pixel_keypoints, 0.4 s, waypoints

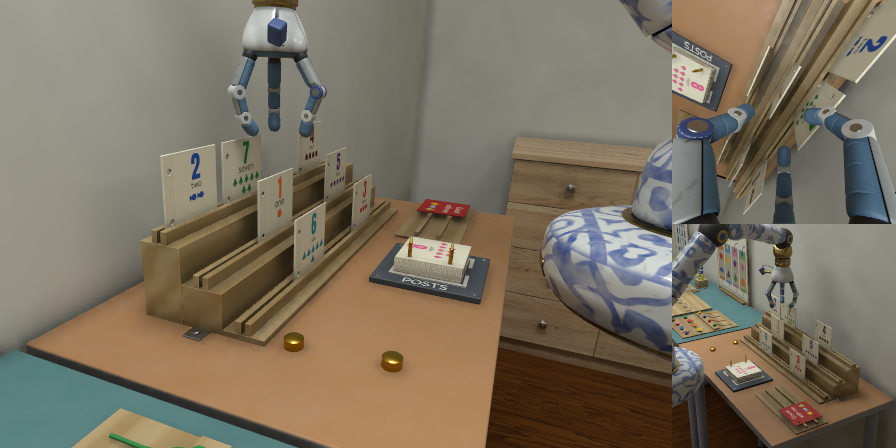R -85 -140 669, -4 95 31, -93 -15 34, 62, tips 0 -46 147, 30 17 147, -31 18 147. Base. Camera 301, 5 -95 -31

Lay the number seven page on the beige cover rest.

R404214503421352510390347495t500521500i490494500m511493500 B500500500
